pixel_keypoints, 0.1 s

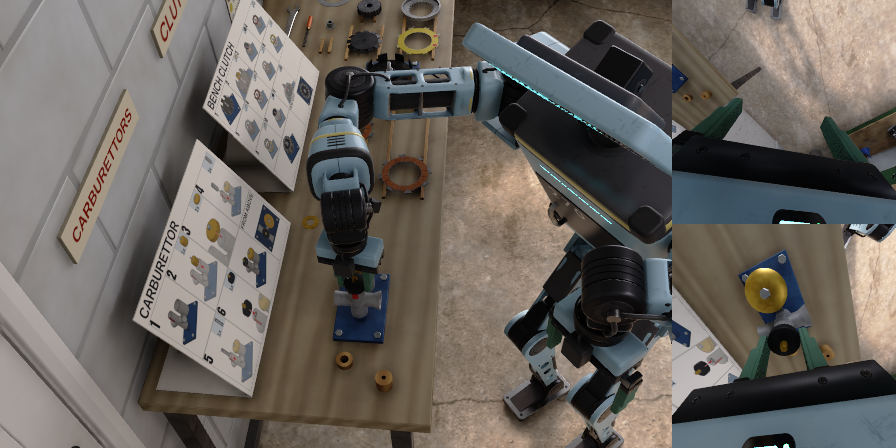R 36 108 1398, 11 62 77, 94 18 -28, 41. L 340 200 1020, 11 62 77, 54 62 -57, 110. Base. Camera 1286, -11 -62 -77

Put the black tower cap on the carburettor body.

R512527501506581500531589502 L761649500
